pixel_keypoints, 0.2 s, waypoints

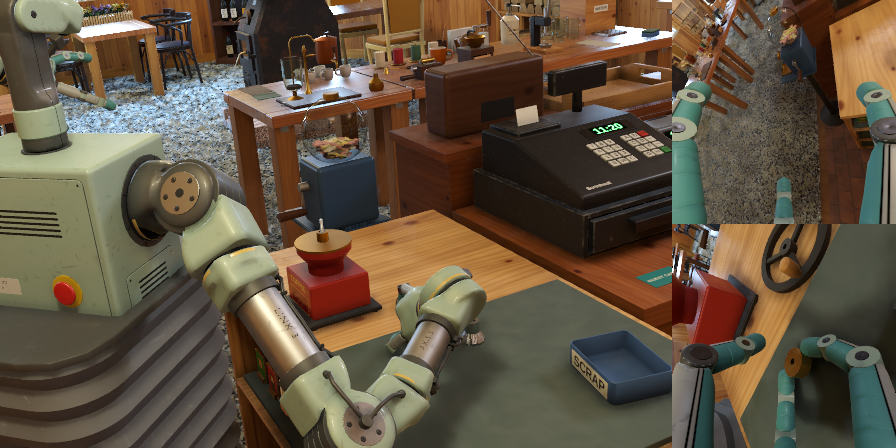R 121 175 1366, -19 29 94, 26 94 -23, 38, tips 0 -29 146, 21 15 145, -21 15 145. L -482 -245 1542, 60 17 78, 73 29 -62, 142, tips 0 82 147, 71 -41 147, -71 -41 147. Base. Camera 1590, -10 -93 -36

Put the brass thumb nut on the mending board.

R587599493563605493572649492t500500500i500499501m499499501 L194280500 B500500500
